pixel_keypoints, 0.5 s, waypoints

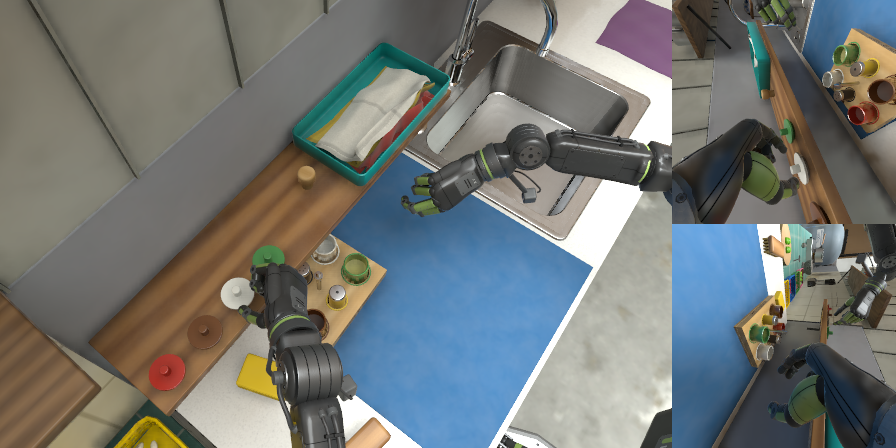R 160 -63 1017, -61 -7 79, -58 71 -39, 43, tips 15 18 125, 24 75 125, 6 76 125, -10 40 66, -21 39 60. L -126 108 797, -73 4 68, -37 81 -45, 25, tips 15 -19 124, 16 -73 125, 6 -44 74, -10 -40 66, -21 -39 60. Base. Camera 1038, 0 -48 -88

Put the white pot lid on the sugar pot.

R629453500589433501570470499t500500500i500500500m500500500r500500499l500500500 L468607502408617503420584500t501494500i500505499m500500499r501500500l500499499 B500500500
